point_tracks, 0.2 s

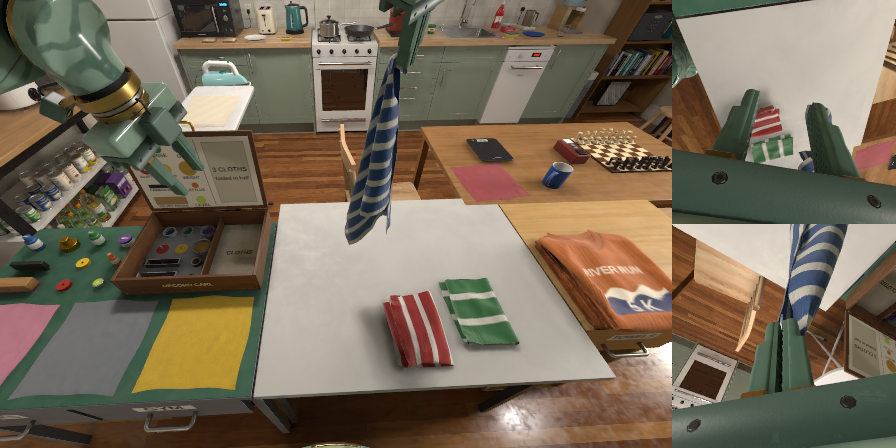R 106 -252 408, -1 40 91, -71 65 -29, 2. L -234 -76 427, 16 52 84, 26 -84 48, 41. Base. Head 0 46. Camera 1523, 0 -70 -72
0: (432.9, -51.5, 0.298)
1: (410.4, 51.4, 0.411)
2: (401.2, 58.2, 0.405)
10: (123.8, 107.2, 0.327)
11: (195.4, 160.4, 0.441)
12: (175.2, 189.6, 0.413)
base: (0.000, 0.000, 0.000)
head: (0.000, 0.800)

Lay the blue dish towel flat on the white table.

0: (429.7, -50.7, 0.299)
1: (407.9, 51.9, 0.412)
2: (399.2, 58.3, 0.406)
10: (131.4, 118.7, 0.343)
11: (205.2, 165.5, 0.455)
12: (189.0, 194.9, 0.426)
